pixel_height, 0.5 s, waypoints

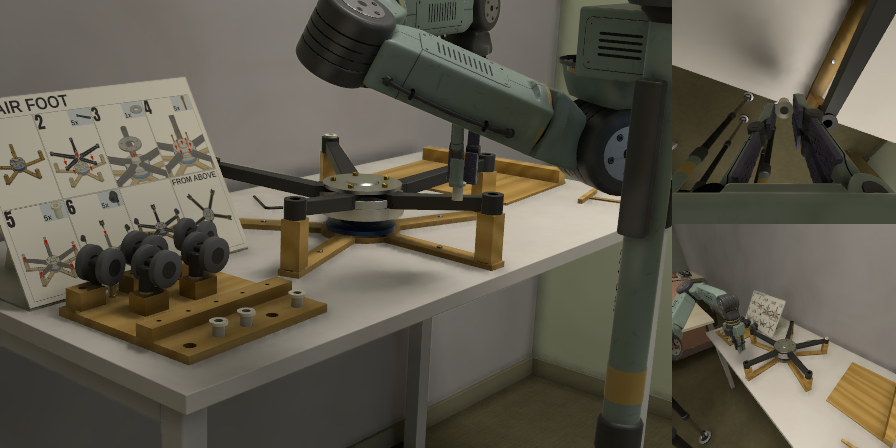R 195 352 1597, 0 100 -1, 36 1 93, 22. Base. Camera 513, 1 26 96, 100 -3 0

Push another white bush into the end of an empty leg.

R494162168501500499478 B500500500
